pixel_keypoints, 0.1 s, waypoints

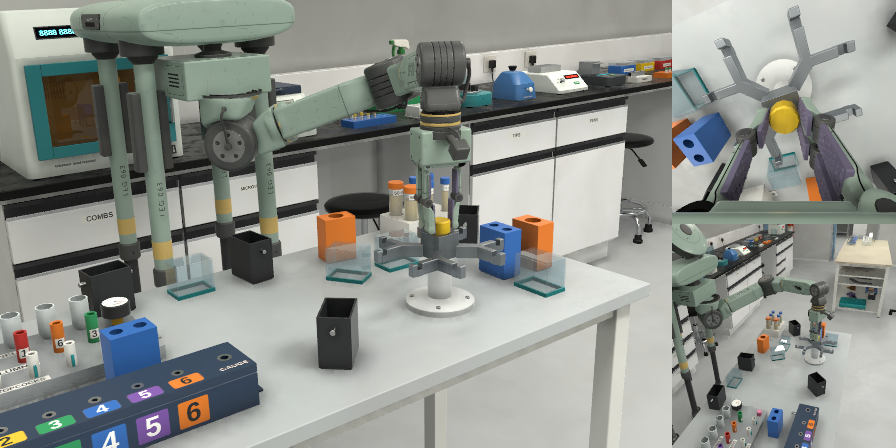R 169 -9 1219, 4 96 29, -96 11 -25, 32. Base. Camera 1302, -4 -96 -29

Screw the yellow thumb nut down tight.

R602381500609490492595489508 B500500500
